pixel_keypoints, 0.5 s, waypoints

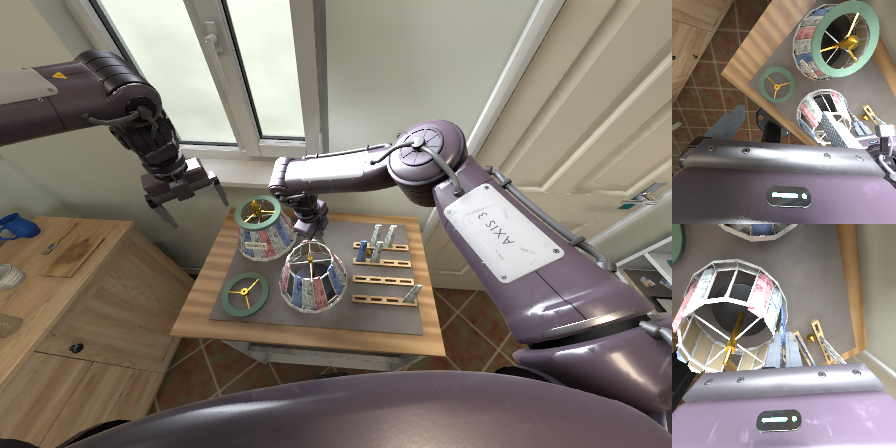R -54 34 724, 15 51 85, 43 -80 40, 4. L -332 -32 546, 0 62 78, 81 -45 37, 110. Base. Camera 807, 0 -62 -78

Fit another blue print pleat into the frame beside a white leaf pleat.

R476492510483522515485516509 L336420500
